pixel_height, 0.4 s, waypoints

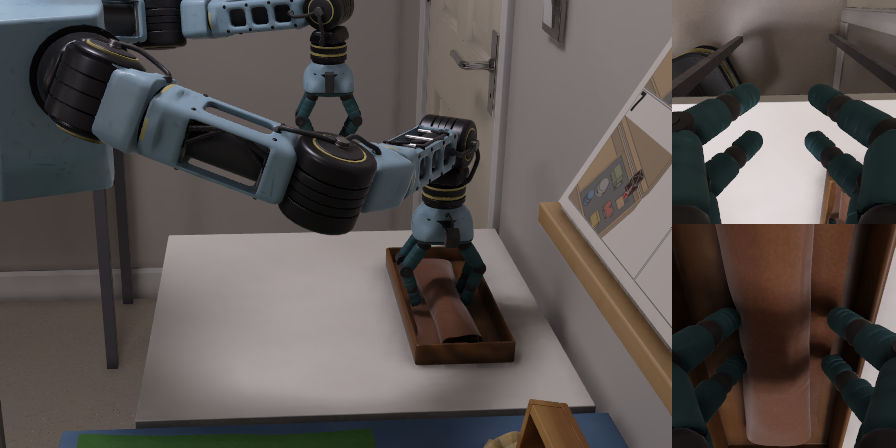R 151 647 1369, 0 100 0, -100 0 -8, 54, tips 19 -35 131, 19 35 131, -19 35 131, -19 -35 131. L -8 533 1716, 0 100 0, 100 0 5, 30, tips 19 23 131, 19 -23 131, -19 -23 131, -19 23 131. Base. Camera 678, 0 37 93, 100 -1 0

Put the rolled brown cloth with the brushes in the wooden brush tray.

R391248096500500500501t500500500i500501500m500501500r500500500 L327138145500500500501t500500500i500499500m500500500r500500500 B500500500
